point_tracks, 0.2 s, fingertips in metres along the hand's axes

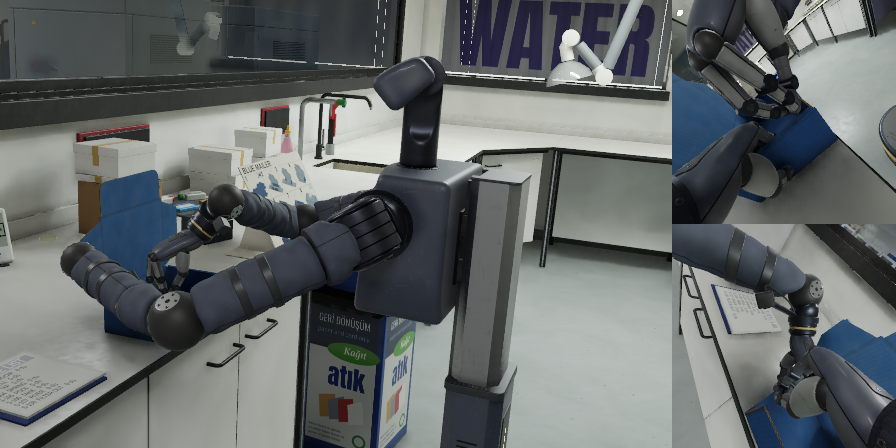R -342 141 1520, -13 97 21, -96 -6 -29, 0, tips 14 39 124, 21 48 125, 4 50 125, -13 51 122, -28 53 109. L -409 209 1563, 3 91 41, -43 38 -82, 3, tips 16 -41 121, 21 -59 124, 5 -59 122, -12 -57 120, -27 -60 109. Base. Camera 622, 6 -97 -23
0: (169.9, 235.4, 1.494)
1: (170.1, 293.1, 1.523)
2: (160.0, 292.8, 1.517)
3 thumb: (0.014, 0.039, 0.124)
4 index: (0.021, 0.048, 0.125)
5 middle: (0.004, 0.050, 0.125)
6 ring: (-0.013, 0.051, 0.122)
7 little: (-0.028, 0.053, 0.109)
10: (129.1, 272.9, 1.513)
11: (133.7, 326.9, 1.553)
12: (140.9, 321.4, 1.572)
13 thumb: (0.016, -0.041, 0.121)
14 index: (0.021, -0.059, 0.124)
15 middle: (0.005, -0.059, 0.122)
16 ring: (-0.012, -0.057, 0.120)
17 little: (-0.027, -0.060, 0.109)
base: (0.000, 0.000, 0.000)

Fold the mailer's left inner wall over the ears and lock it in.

0: (171.2, 237.6, 1.500)
1: (171.4, 295.1, 1.529)
2: (161.4, 294.8, 1.522)
3 thumb: (0.015, 0.044, 0.123)
4 index: (0.021, 0.049, 0.124)
7 little: (-0.027, 0.053, 0.109)
10: (129.0, 274.9, 1.514)
11: (134.1, 328.5, 1.555)
12: (140.4, 323.7, 1.571)
13 thumb: (0.017, -0.066, 0.108)
14 index: (0.020, -0.039, 0.115)
15 middle: (0.005, -0.051, 0.117)
16 ring: (-0.012, -0.054, 0.118)
